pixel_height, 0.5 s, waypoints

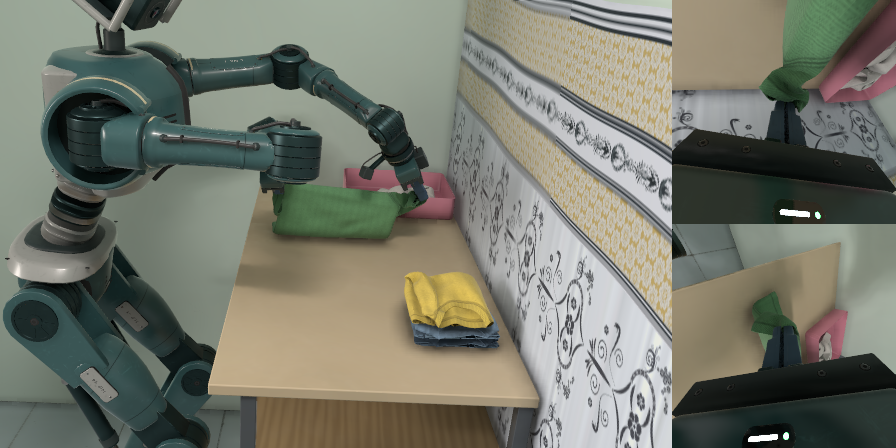R -97 518 1520, 10 74 67, -5 -67 74, 3. L 224 514 1522, 48 80 36, -11 -36 93, 3. Base. Camera 646, 2 37 93, 100 -6 0

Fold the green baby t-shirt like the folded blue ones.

R274215083484500499497 L423221086488503502503
